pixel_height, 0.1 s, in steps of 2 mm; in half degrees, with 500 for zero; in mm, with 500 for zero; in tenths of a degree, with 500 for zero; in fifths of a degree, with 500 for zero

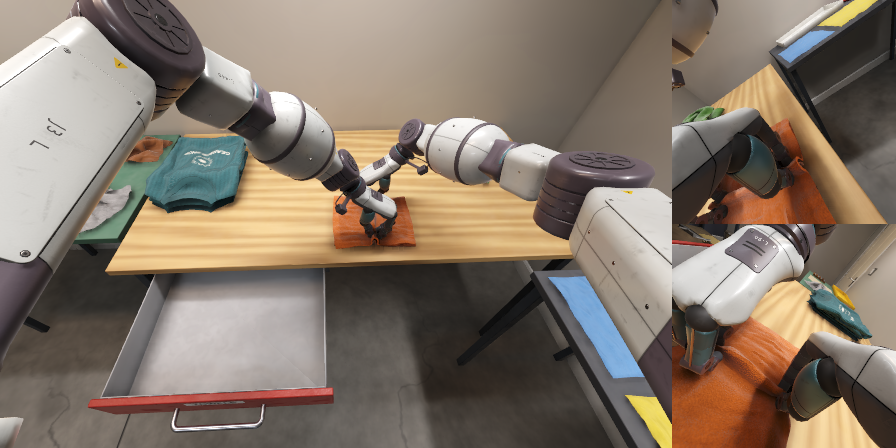R 118 652 679, 0 100 1, -100 0 -4, 2, tips 19 45 153, 25 69 153, 5 66 154. L 122 651 539, 0 100 0, -100 0 -5, 3, tips 22 -43 153, 30 -67 155, 6 -67 154. Base. Head 0 49. Camera 1497, 0 75 66, 100 0 0

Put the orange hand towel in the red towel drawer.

R370201420500500500498t507539482i504478490m501487493 L375232421500500500497t504462483i499524488m501513493 B500500500
